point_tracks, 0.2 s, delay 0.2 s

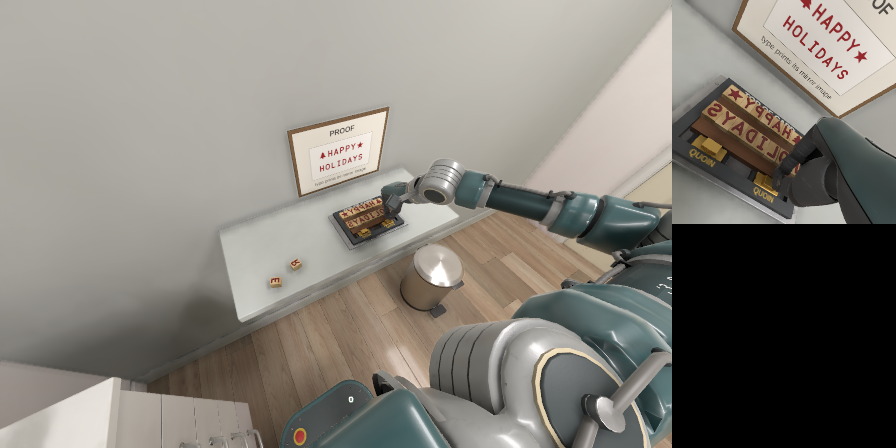R 155 -27 660, 1 63 77, -46 -69 57, 0, tips 13 40 125, 17 49 125, 6 45 63, -10 43 56, -22 42 51. Camera 1385, 0 -64 -77
0: (395.7, 182.2, 0.568)
1: (389.5, 216.0, 0.655)
2: (385.5, 211.5, 0.666)
3: (0.013, 0.040, 0.125)
4: (0.017, 0.049, 0.125)
5: (0.006, 0.045, 0.063)
6: (-0.010, 0.043, 0.056)
7: (-0.022, 0.042, 0.051)

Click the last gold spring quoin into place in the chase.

0: (395.9, 181.6, 0.565)
1: (389.6, 215.5, 0.653)
2: (385.6, 211.0, 0.664)
3: (0.016, 0.049, 0.122)
4: (0.018, 0.044, 0.123)
5: (0.006, 0.044, 0.070)
6: (-0.010, 0.041, 0.062)
7: (-0.021, 0.040, 0.056)
